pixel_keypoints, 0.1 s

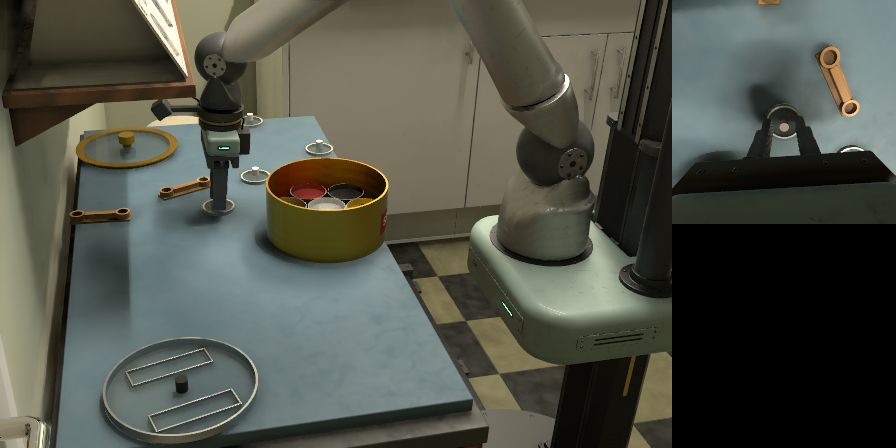R -185 -43 1311, -9 88 46, -23 -47 85, 30. Base. Camera 1452, 2 -88 -48

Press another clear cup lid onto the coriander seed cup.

R384351500382461510381453491
